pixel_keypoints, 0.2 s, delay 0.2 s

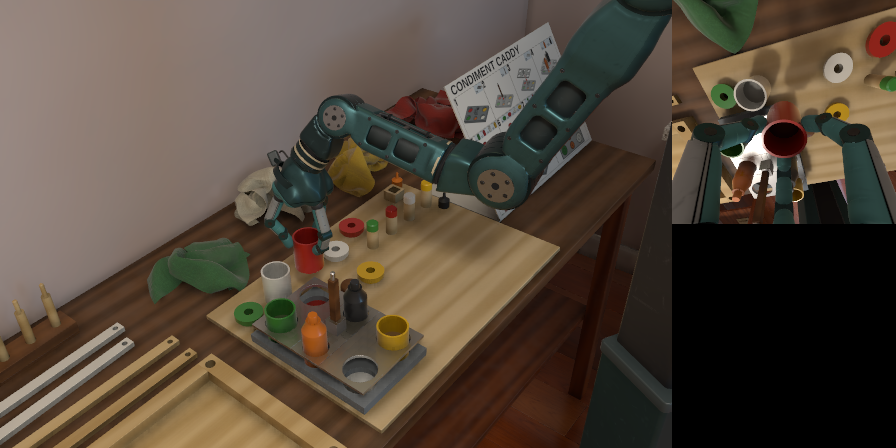R -49 26 1245, 5 81 59, 100 -8 4, 45, tips 0 -31 151, 27 16 151, -26 15 151. Base. Camera 887, -5 -81 -59

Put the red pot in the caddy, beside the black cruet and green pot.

R472475478462562481491560477t500523490i470483484m526485486 B500500500
